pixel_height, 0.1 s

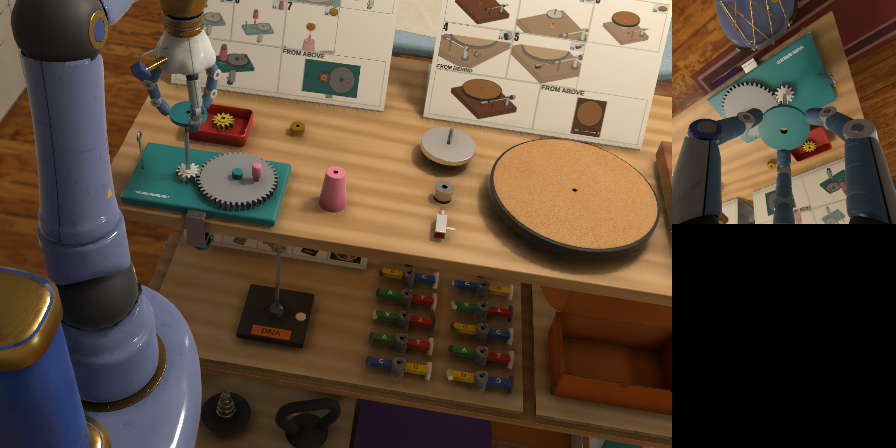R -174 813 1089, 0 100 -1, -37 0 93, 55, tips 0 -35 147, 31 17 146, -30 17 146. Base. Camera 966, 5 69 72, 100 -8 0

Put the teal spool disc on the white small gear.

R186114145499500501485t500509498i488494497m512493496
